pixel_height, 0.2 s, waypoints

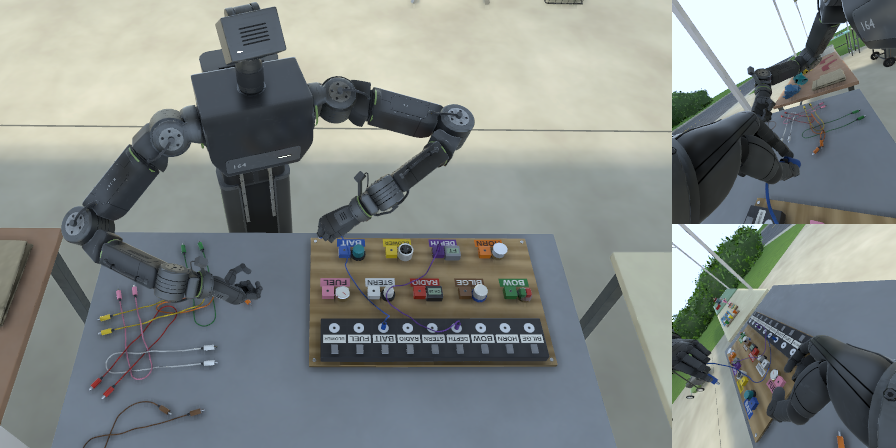R -164 1197 751, 62 25 75, 61 44 -66, 13, tips 14 21 91, 14 57 91, 6 36 62, -8 34 55, -18 33 50. L -3 1178 870, -35 93 12, 82 24 52, 3, tips 12 -25 106, 14 -45 106, 5 -38 55, -9 -35 49, -18 -34 44. Base. Camera 1436, 2 79 61, 100 -3 0

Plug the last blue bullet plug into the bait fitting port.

R249277237500500500500t500500500i500500500m500500499r500500500l500500500 L337225203491544479497t503482494i501513495m500500499r500499499l500500500 B500500500
